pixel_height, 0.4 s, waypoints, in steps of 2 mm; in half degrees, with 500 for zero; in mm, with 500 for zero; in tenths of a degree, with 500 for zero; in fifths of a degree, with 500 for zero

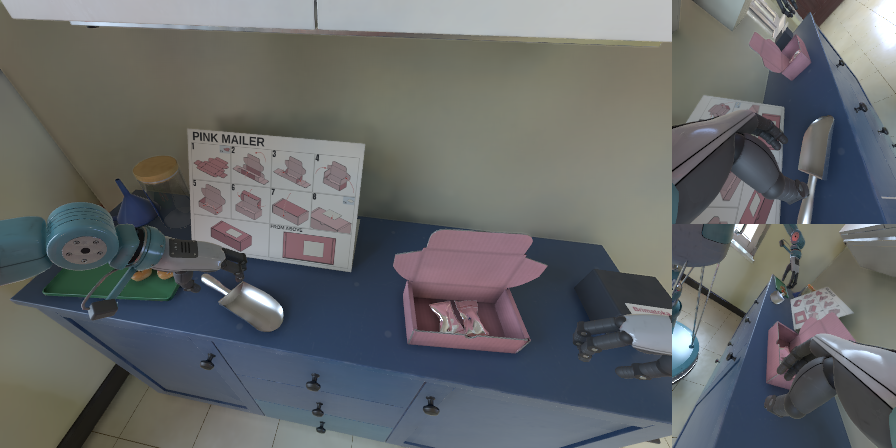R 405 441 160, -10 99 6, -86 -11 50, 36, tips 15 21 125, 21 72 125, 4 72 125. L -227 449 310, -4 98 20, -94 4 -35, 63, tips 15 -8 125, 21 -86 125, 4 -86 125. Base. Head 10 44. Camera 1361, 0 69 72, 100 0 0

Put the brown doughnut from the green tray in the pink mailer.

R605360460500500500499t500500500i500501500m500500500 L160263447497478499499t501499500i500500500m500500500
